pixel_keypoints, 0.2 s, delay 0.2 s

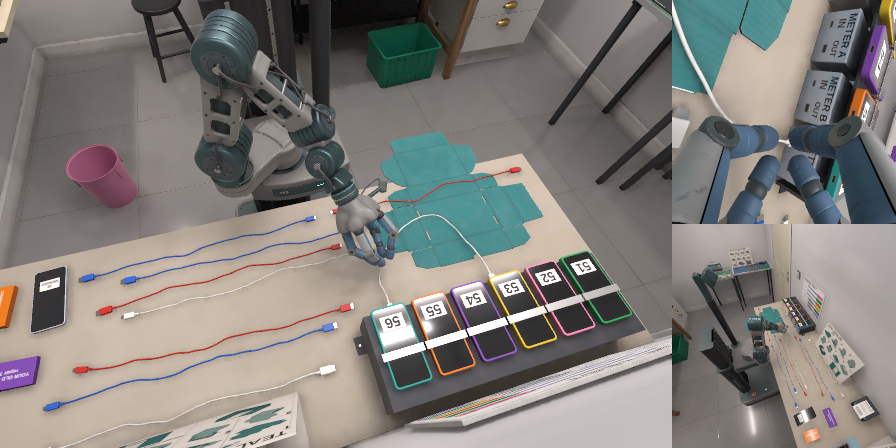R 106 76 843, 49 82 27, -21 42 -88, 19, tips 0 -20 158, 19 0 157, 0 19 158, -19 0 157. Base. Camera 1668, 2 -50 -86

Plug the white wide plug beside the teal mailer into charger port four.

R506493479537536498540551490t500500500i500500500m500500500r500500500 B500500500
